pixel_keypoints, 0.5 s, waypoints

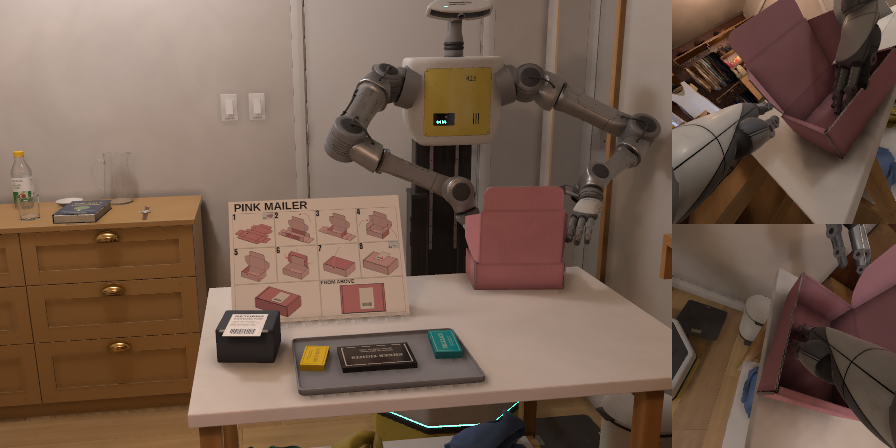R 392 127 1942, -22 93 30, 94 28 -20, 39, tips 30 105 101, 29 155 105, 4 166 110, -19 153 109. L 660 68 1917, -10 99 3, 43 2 90, 40, tips 30 -104 101, 28 -155 105, 4 -166 110, -19 -157 105. Base. Camera 633, -2 -97 -25

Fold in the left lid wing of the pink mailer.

R652515501629567502643576504t500500500i500500500m501475521r500503495 L721470507718534508719535502t500500500i505497493m500500500r500500500
